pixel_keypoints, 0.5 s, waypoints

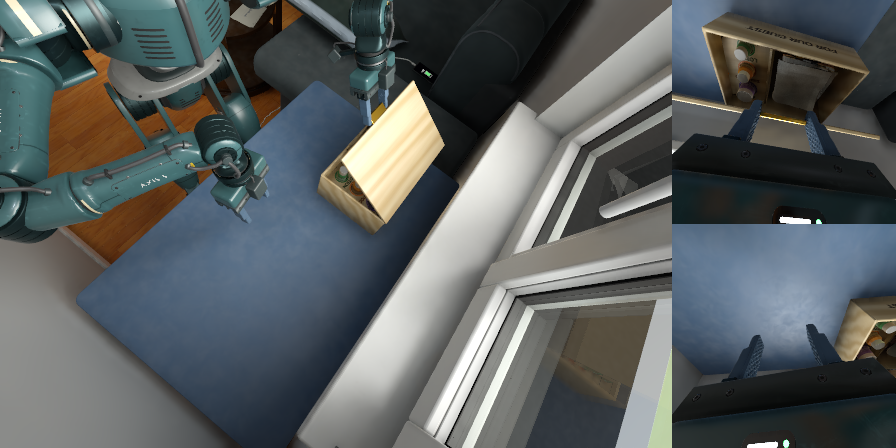R -175 -41 670, 3 42 91, 45 -82 36, 61. L 94 -272 749, 16 54 83, 59 -72 35, 60. Base. Camera 1576, 17 -32 -93

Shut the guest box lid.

R401423500408493500428448500 L519279577531330565515357572 B500500500
